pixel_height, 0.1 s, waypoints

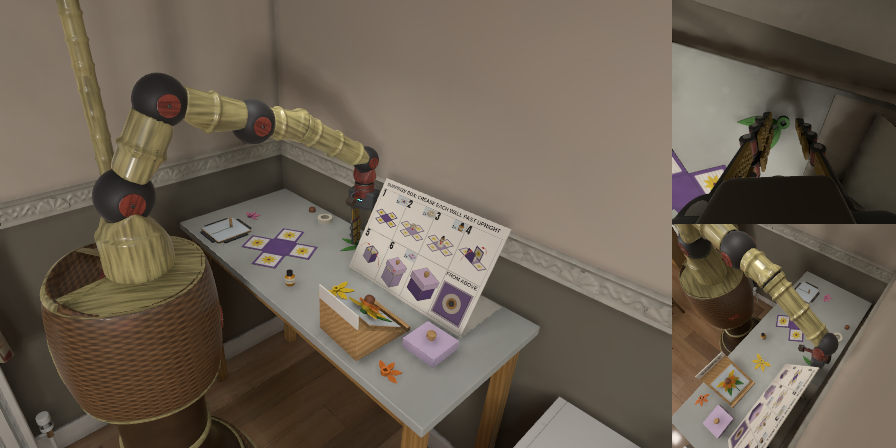R 94 780 1333, 0 100 -1, 85 0 -53, 37. Base. Camera 813, 0 48 88, 100 -1 0

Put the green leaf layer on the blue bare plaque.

R361238028500500501479 B500501500
